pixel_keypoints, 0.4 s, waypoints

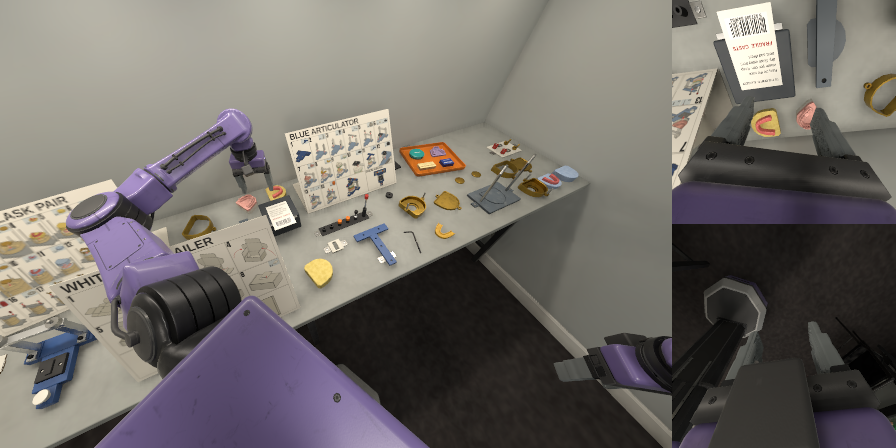R 455 275 408, 0 62 79, 99 12 -9, 63. L -260 -122 744, 0 63 78, -99 11 -9, 75. Base. Head 37 52. Camera 675, 0 -62 -79

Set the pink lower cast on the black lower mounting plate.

R822713500 L398407612398458578421439618 B500500500
